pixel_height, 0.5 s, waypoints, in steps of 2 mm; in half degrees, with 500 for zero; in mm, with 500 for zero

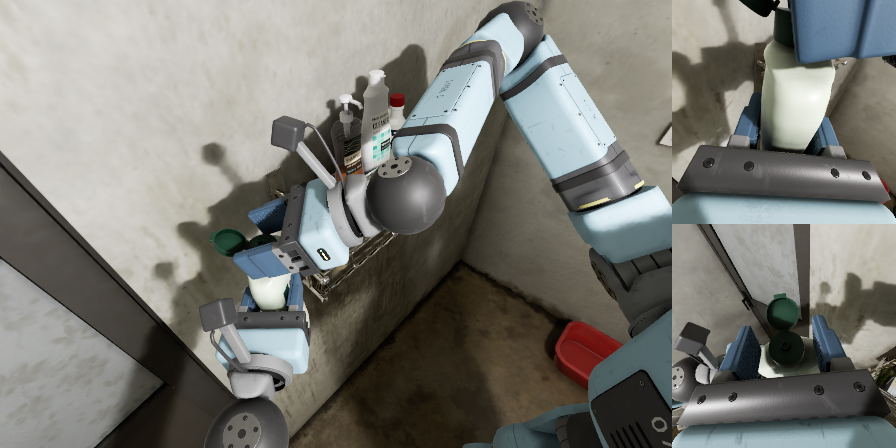R -109 251 239, -94 34 2, 3 0 100, 58. L -107 341 235, 2 0 100, 100 0 -2, 43. Camera 1867, -5 69 72, 100 8 0

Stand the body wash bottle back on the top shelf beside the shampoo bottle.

R259240807500500500443 L276287763500500500490
